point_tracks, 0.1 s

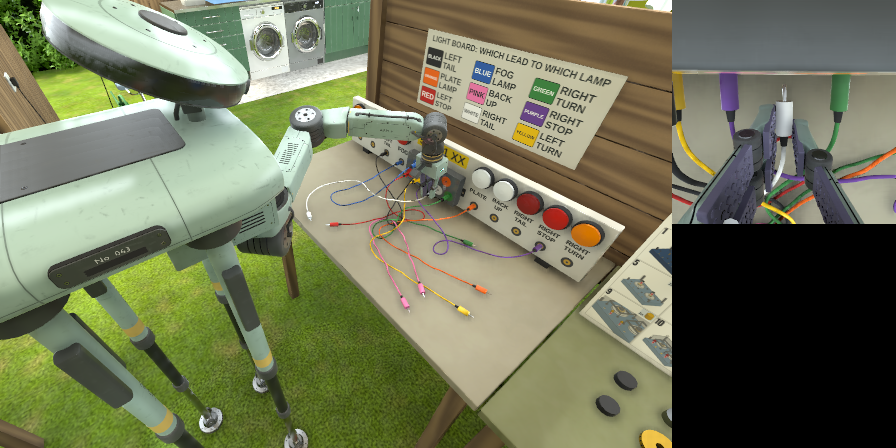R 315 -108 1090, 16 65 74, 59 54 -60, 13. Base. Camera 1559, -1 -73 -68
0: (430.5, 162.9, 1.000)
1: (424.5, 188.6, 1.099)
2: (431.9, 193.3, 1.080)
base: (0.000, 0.000, 0.000)

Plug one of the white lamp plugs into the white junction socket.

0: (432.2, 162.2, 1.003)
1: (427.5, 188.7, 1.099)
2: (432.1, 191.6, 1.087)
